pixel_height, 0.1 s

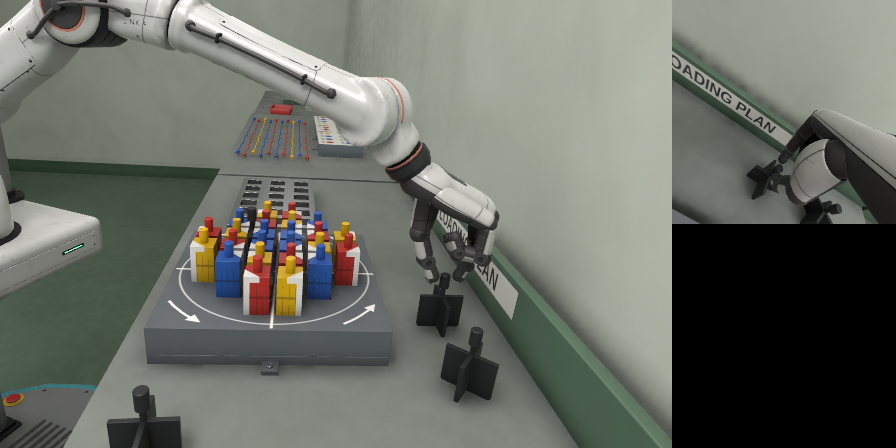R 202 339 669, 6 100 2, 99 -7 8, 9, tips 22 44 176, 22 87 178, 9 61 106, -14 58 94, -30 55 85. Camera 443, 3 37 93, 100 -7 0

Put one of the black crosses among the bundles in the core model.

R446273098500500500494t500504500i501495500m500500500r500500500l500500499
